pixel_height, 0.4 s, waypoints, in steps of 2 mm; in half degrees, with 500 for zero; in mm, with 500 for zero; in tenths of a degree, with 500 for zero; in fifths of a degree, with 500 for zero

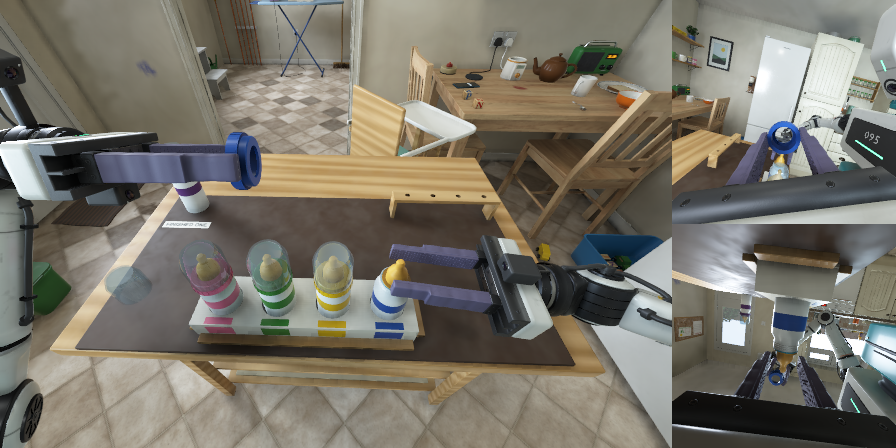R 88 302 205, -99 -5 12, -12 0 -99, 48. L -102 150 235, 100 1 0, 0 -39 -92, 56. Base. Head 0 46. Camera 1314, 0 72 70, 100 0 0

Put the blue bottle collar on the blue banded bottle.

R406245529500498499508 L266162581450499499484
